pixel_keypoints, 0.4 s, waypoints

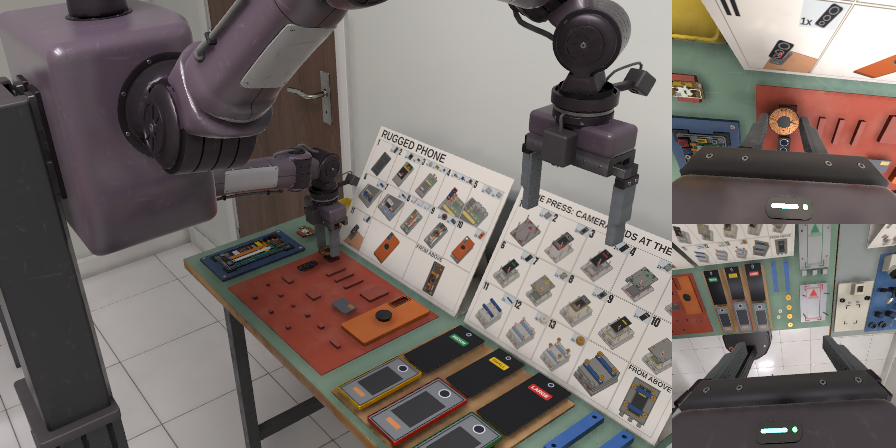R 276 -11 812, 5 88 47, 57 36 -74, 110. L -19 53 1617, 6 88 46, 57 35 -74, 45. Base. Camera 838, -6 -88 -47

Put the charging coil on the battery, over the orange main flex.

R742339500688458500778515500 L433458510445532512432519508 B500500500
